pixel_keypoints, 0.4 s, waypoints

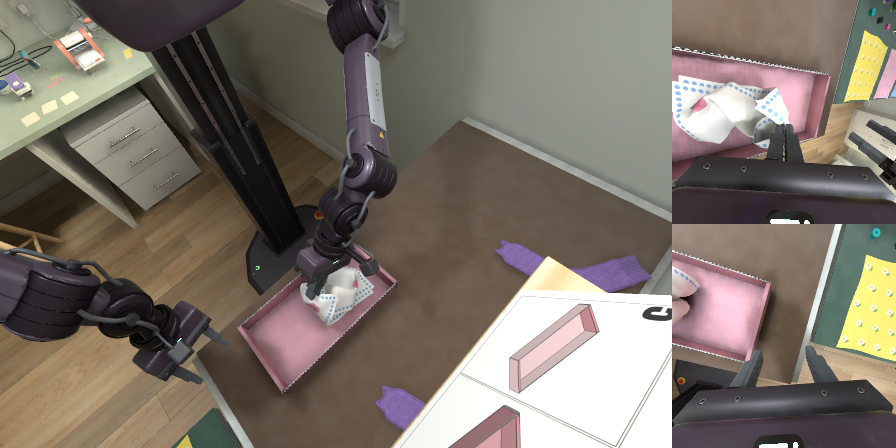R -238 252 585, 31 65 69, -46 74 -49, 61. L -47 140 646, -28 79 55, -67 25 -70, 2. Base. Camera 736, -14 -52 -84

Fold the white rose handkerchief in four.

R328661500 L491538504474604508479599501 B500500500
